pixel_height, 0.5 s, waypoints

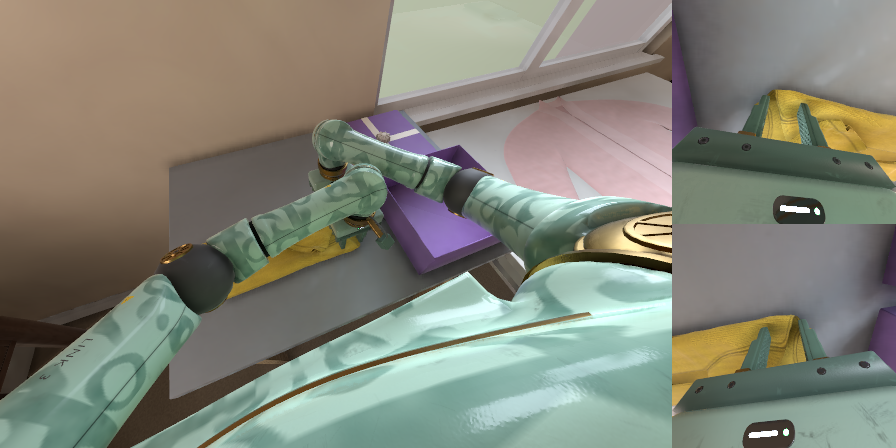R -11 512 394, -2 100 -1, 91 3 41, 40. L 39 513 271, -5 100 3, -91 -3 -41, 40. Base. Head -25 58. Camera 533, 0 85 53, 100 0 0

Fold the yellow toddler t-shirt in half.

R331203013 L350241013500500500500 B500500500
